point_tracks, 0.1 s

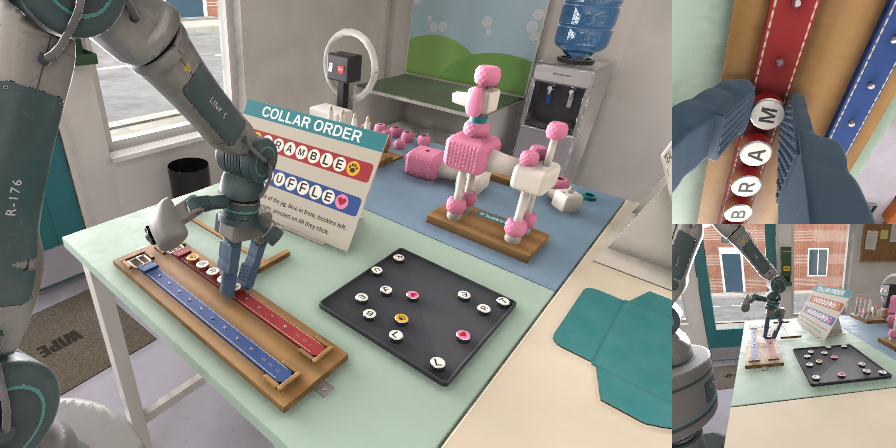R -193 116 819, -19 92 34, -64 15 -76, 22. Base. Camera 1370, 4 -87 -50
0: (236.9, 226.6, 0.778)
1: (238.4, 284.0, 0.835)
2: (219.5, 290.0, 0.803)
base: (0.000, 0.000, 0.000)

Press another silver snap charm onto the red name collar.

0: (237.1, 226.7, 0.778)
1: (241.9, 283.1, 0.841)
2: (216.2, 291.2, 0.798)
